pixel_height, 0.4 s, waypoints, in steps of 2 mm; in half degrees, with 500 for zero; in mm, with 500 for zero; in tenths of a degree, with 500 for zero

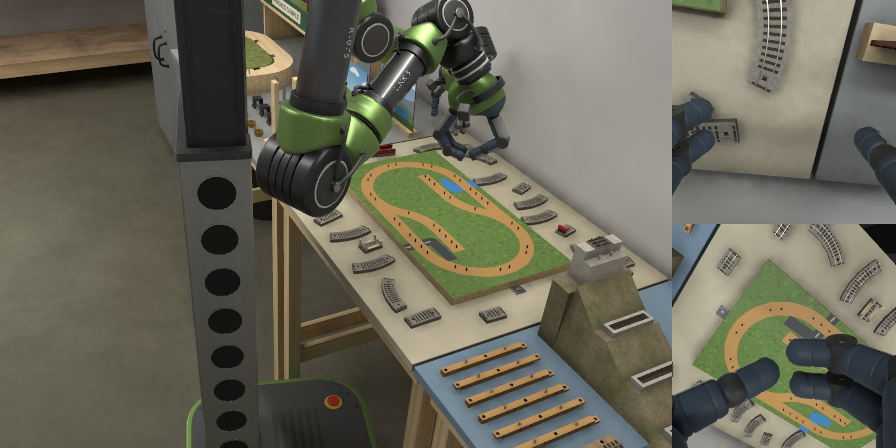R 245 535 1020, 0 100 0, -94 0 34, 5, tips 0 -11 129, 12 10 131, -12 10 131. L 324 745 1629, 0 100 3, -47 -3 88, 95, tips 0 57 146, 12 -55 146, -12 -55 146. Base. Camera 1663, 2 55 83, 100 -4 0

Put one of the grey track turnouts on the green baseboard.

R466157564t500499500i500500500m500500500 L477132457502480492529t500514500i500485501m500485501
